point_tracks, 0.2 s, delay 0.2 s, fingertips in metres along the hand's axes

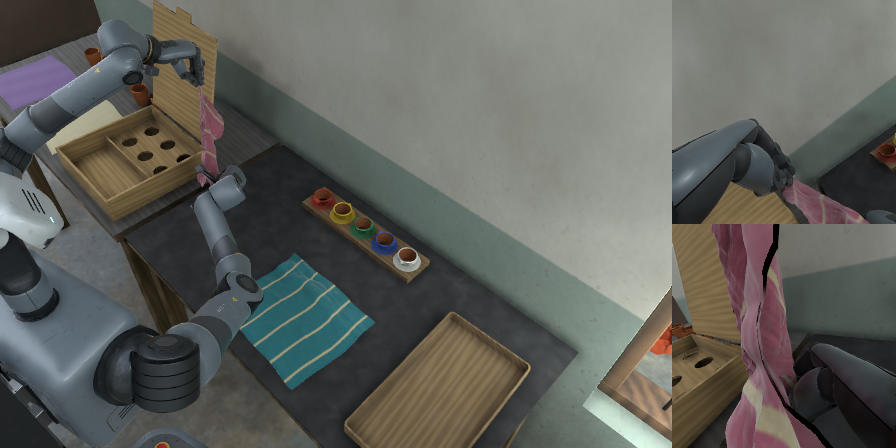R -343 -119 1598, -61 20 77, 53 -62 58, 0, tips 14 40 123, 24 48 124, 6 50 125, -13 48 121. L -337 -352 1352, 21 50 84, -68 69 -24, 0, tips 14 -40 124, 23 -47 124, 6 -48 125, -13 -47 121. Base. Camera 1945, 0 -68 -73
0: (236.0, 170.7, 1.506)
1: (213.9, 183.8, 1.593)
2: (218.5, 179.8, 1.604)
3 thumb: (0.014, 0.040, 0.123)
4 index: (0.024, 0.048, 0.124)
5 middle: (0.006, 0.050, 0.125)
6 ring: (-0.013, 0.048, 0.121)
10: (174.9, 40.6, 1.250)
11: (194.0, 81.3, 1.349)
12: (200.1, 76.2, 1.354)
13 thumb: (0.014, -0.040, 0.124)
14 index: (0.023, -0.047, 0.124)
15 middle: (0.006, -0.048, 0.125)
16 ring: (-0.013, -0.047, 0.121)
base: (0.000, 0.000, 0.000)

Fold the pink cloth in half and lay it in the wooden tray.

0: (235.8, 170.6, 1.506)
1: (213.8, 183.8, 1.592)
2: (218.3, 179.8, 1.603)
3 thumb: (0.023, 0.078, 0.100)
4 index: (0.022, 0.024, 0.111)
5 middle: (0.006, 0.036, 0.117)
6 ring: (-0.013, 0.048, 0.120)
10: (174.5, 40.0, 1.248)
11: (193.7, 80.8, 1.347)
12: (199.8, 75.6, 1.351)
13 thumb: (0.020, -0.064, 0.114)
14 index: (0.023, -0.036, 0.119)
15 middle: (0.006, -0.040, 0.121)
